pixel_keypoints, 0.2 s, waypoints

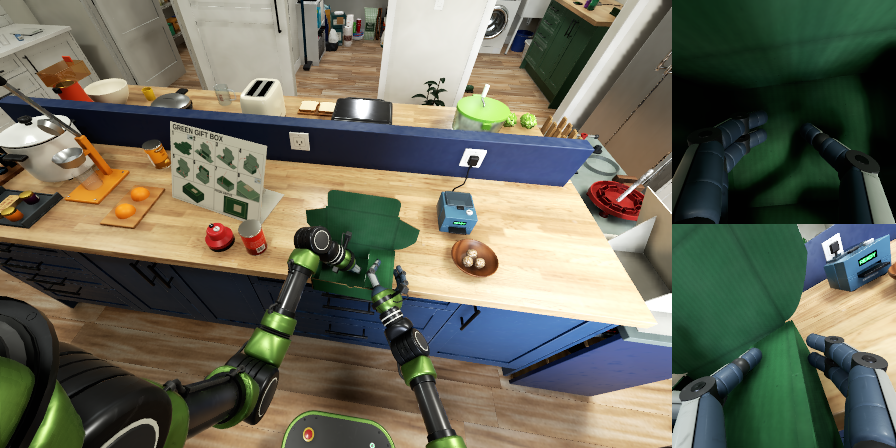R 159 135 844, 15 -68 72, 90 40 18, 49, tips 0 -33 145, 12 33 147, -12 34 147. L 23 137 901, 9 31 95, 91 36 -20, 35, tips 0 26 146, 12 -26 146, -12 -26 147. Base. Head 8 50. Camera 1711, 0 -64 -77

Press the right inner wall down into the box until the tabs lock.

R549613498540560511559570503t500500500i500500500m500500500 L503552507515568505497557507t500507502i500500501m500500500 B500500500
